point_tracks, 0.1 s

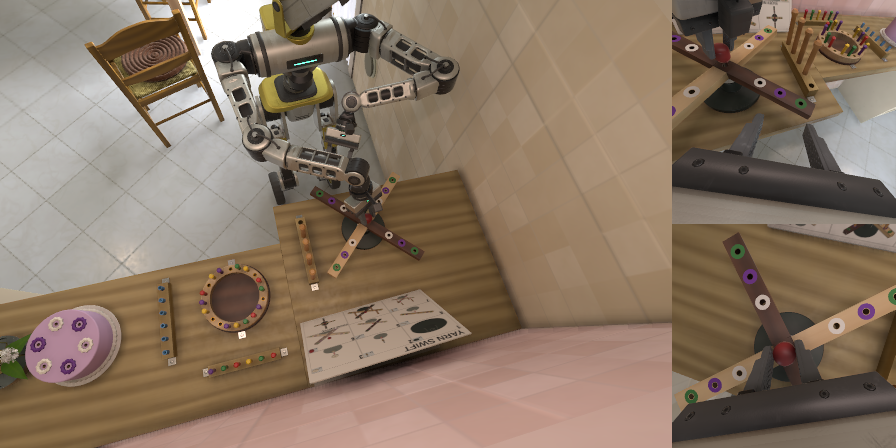R 103 -21 1046, 22 58 78, -72 64 -27, 30. L 1 -191 1084, -23 91 33, -97 -25 3, 56. Base. Camera 1094, 6 -33 -94
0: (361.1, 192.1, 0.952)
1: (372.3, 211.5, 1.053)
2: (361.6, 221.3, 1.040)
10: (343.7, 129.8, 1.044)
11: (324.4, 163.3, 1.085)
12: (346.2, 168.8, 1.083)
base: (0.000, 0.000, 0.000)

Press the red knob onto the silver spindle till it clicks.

0: (360.9, 193.2, 0.958)
1: (371.0, 213.4, 1.057)
2: (362.4, 221.2, 1.046)
10: (343.8, 129.9, 1.044)
11: (324.4, 163.3, 1.085)
12: (346.3, 168.9, 1.083)
